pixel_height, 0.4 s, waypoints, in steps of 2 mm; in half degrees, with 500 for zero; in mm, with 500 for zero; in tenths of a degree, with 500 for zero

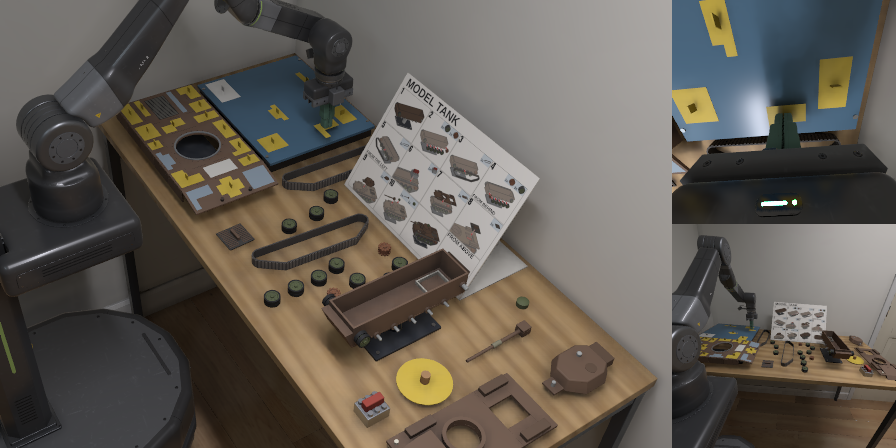R 45 1233 1695, 0 100 0, 83 0 55, 1. Base. Camera 2102, 4 68 73, 100 -5 0

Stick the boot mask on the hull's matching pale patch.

R311116454503500502499 B500500500
